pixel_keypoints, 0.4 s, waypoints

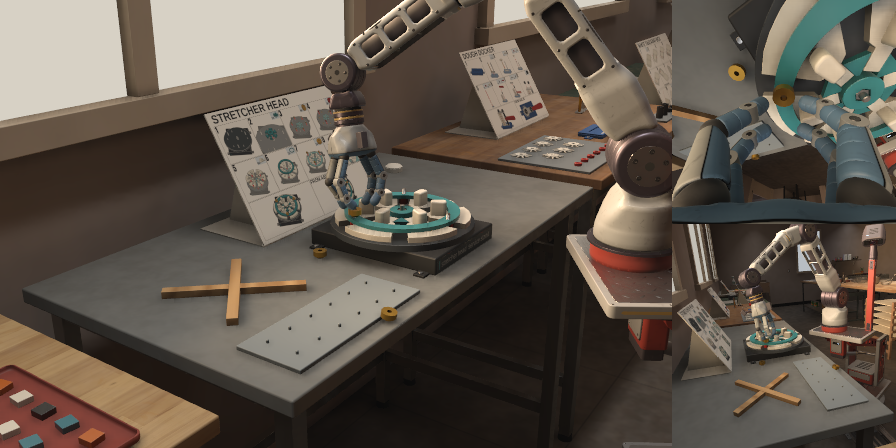R 45 -48 1521, 12 98 13, 88 -17 44, 32, tips 18 -24 147, 18 24 146, -18 24 147, -18 -24 147. Base. Camera 584, -2 -94 -34

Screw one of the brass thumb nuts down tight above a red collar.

R510374493524464500527454513i500500500m500500500r500500500 B500500500
